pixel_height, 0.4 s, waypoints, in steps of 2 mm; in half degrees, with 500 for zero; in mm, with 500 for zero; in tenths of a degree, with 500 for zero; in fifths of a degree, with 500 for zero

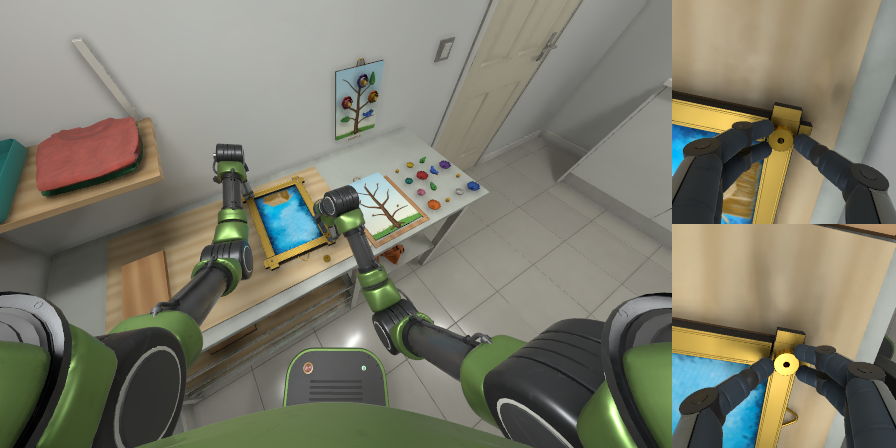R -27 682 433, 3 100 -4, 69 -5 -73, 19, tips 0 -18 144, 12 18 146, -12 18 146. L -364 682 627, 2 100 -4, -54 4 84, 19, tips 0 18 144, 12 -18 146, -12 -18 146. Base. Head 0 55. Camera 1538, 0 82 57, 100 0 0

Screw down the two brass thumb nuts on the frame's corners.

R327233429500395501507t500497500i500504500m500503500 L246192428500394500507t500503500i500496500m500497500 B500500500 E500500
